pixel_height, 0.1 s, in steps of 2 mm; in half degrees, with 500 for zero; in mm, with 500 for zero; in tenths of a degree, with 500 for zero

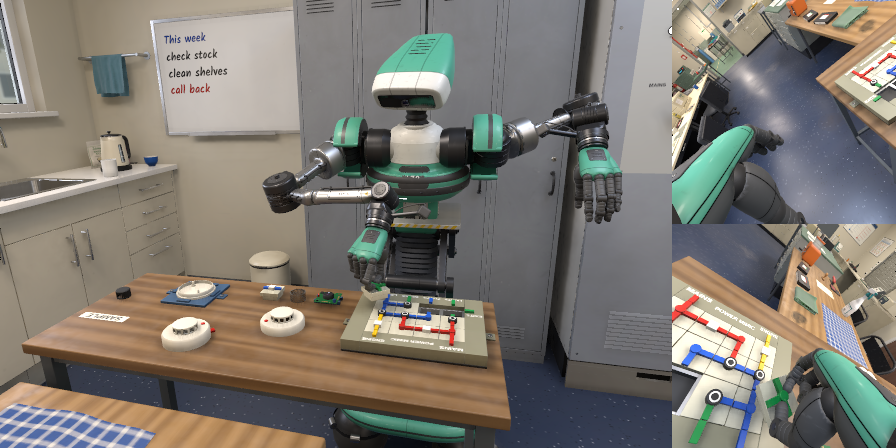R 71 417 907, -1 100 -2, -47 -2 -88, 5, tips 18 33 106, 18 60 108, 7 45 63, -10 43 56, -22 42 51. L 545 253 929, 1 100 0, 27 0 96, 96, tips 15 12 123, 21 -106 124, 4 -106 125, -13 -107 122, -28 -104 102. Base. Camera 1287, -1 28 96, 100 3 0

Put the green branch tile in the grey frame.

R396289435500525501496t500504497i501495498m500500500r500500500l500500500 L584209517500500500500
